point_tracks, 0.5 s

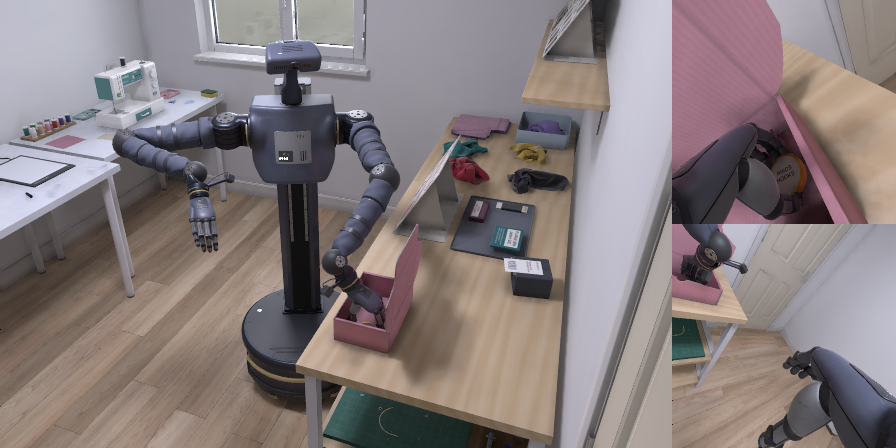R -377 54 1715, 7 95 31, 29 28 -92, 90, tips 15 -6 125, 21 100 125, 4 99 125, -13 99 122, -28 100 105. L 89 300 1617, 1 87 50, -93 -18 33, 52, tips 15 -11 124, 21 -77 125, 5 -79 125, -12 -70 121, -27 -90 109. Base. Camera 1085, -1 -87 -50
0: (205.4, 202.8, 1.677)
1: (209.3, 235.3, 1.765)
2: (212.6, 246.5, 1.664)
3: (0.015, -0.006, 0.125)
4: (0.021, 0.100, 0.125)
5: (0.004, 0.099, 0.125)
6: (-0.013, 0.099, 0.122)
7: (-0.028, 0.100, 0.105)
10: (367.0, 294.1, 1.558)
11: (354.3, 324.7, 1.629)
12: (378.0, 330.7, 1.606)
13: (0.015, -0.011, 0.124)
14: (0.021, -0.077, 0.125)
15: (0.005, -0.079, 0.125)
16: (-0.012, -0.070, 0.121)
17: (-0.027, -0.090, 0.109)
base: (0.000, 0.000, 0.000)

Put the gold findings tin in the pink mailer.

0: (205.4, 202.8, 1.678)
1: (209.3, 235.3, 1.766)
2: (212.6, 246.5, 1.665)
6: (-0.012, 0.100, 0.122)
10: (366.8, 294.0, 1.558)
11: (353.2, 324.5, 1.630)
12: (378.9, 331.0, 1.605)
13: (0.015, -0.008, 0.124)
14: (0.021, -0.081, 0.125)
15: (0.005, -0.083, 0.125)
16: (-0.012, -0.075, 0.121)
17: (-0.027, -0.094, 0.108)
